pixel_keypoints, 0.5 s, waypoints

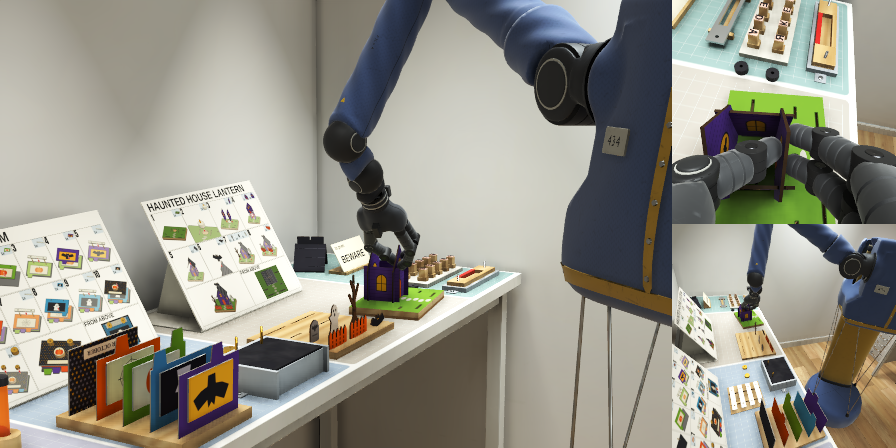R 140 76 2268, 30 68 67, 92 -2 -39, 1, tips 0 -13 176, 15 11 178, -15 10 178. Base. Camera 551, 0 -99 -17

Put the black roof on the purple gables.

R546496500554550501567549499t500494500i500506500m500507500 B500500500
